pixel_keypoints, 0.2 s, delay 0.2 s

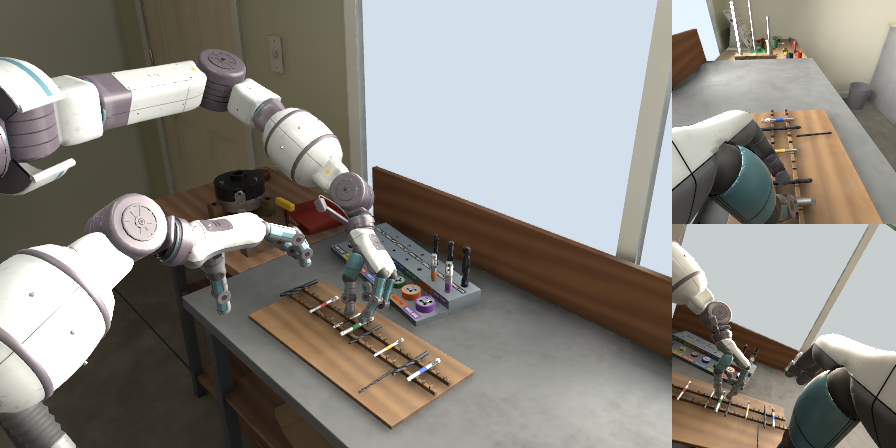R -119 86 996, 31 68 66, 81 -56 19, 119, tips 21 -14 152, 30 130 154, 6 130 154. L 44 178 1292, -30 95 8, -77 -29 57, 5, tips 21 -40 153, 24 -76 155, 9 -55 93. Base. Camera 790, -5 -90 -44

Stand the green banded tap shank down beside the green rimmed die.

R392503500t500500500i500500500m500500500 L537552505514630507525638504t500501501i499500500m500500500 B500500500
